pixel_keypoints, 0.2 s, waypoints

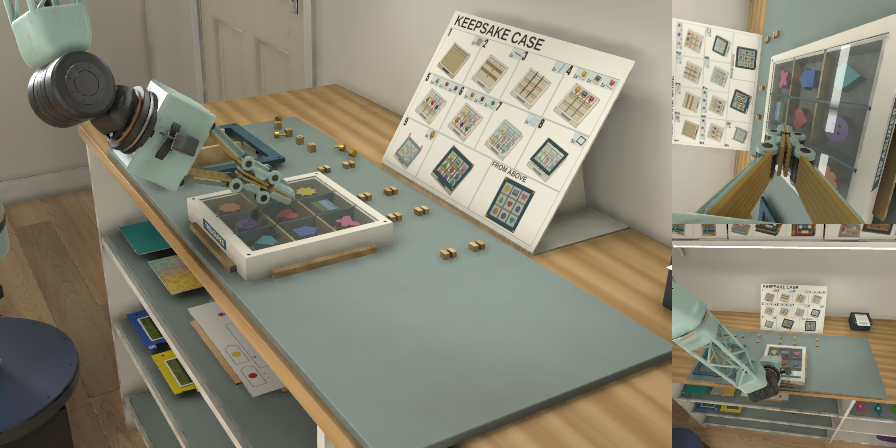R -88 -50 1238, 72 35 60, -50 86 10, 0. Base. Camera 546, 0 -91 -43

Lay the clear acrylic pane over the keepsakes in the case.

R370369496440400496428434498 B500500500
